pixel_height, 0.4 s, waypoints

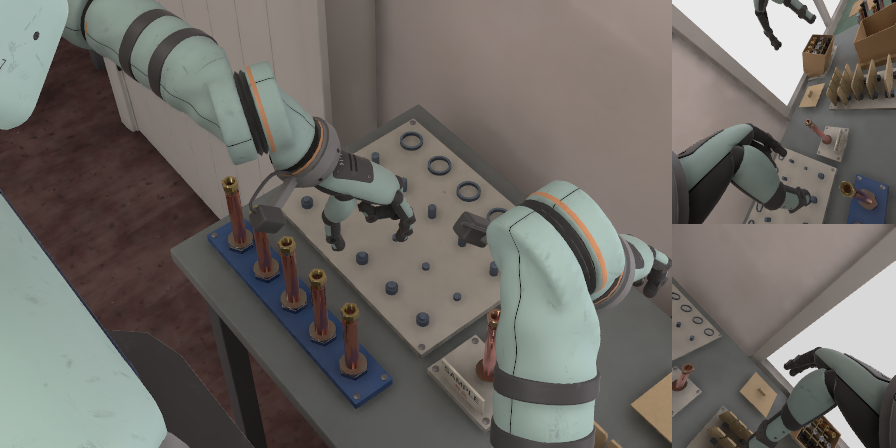R 190 729 488, 0 100 0, 80 0 61, 81, tips 13 -10 103, 18 89 104, 3 90 105. L -2 800 629, 0 100 0, -99 0 -15, 32, tips 13 -9 105, 13 -71 105, 5 -37 62. Base. Camera 998, -3 78 63, 100 4 0

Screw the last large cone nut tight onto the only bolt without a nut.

R600310269500500500500t500500500 L389197222500500500499t500500500i500500500m500500500
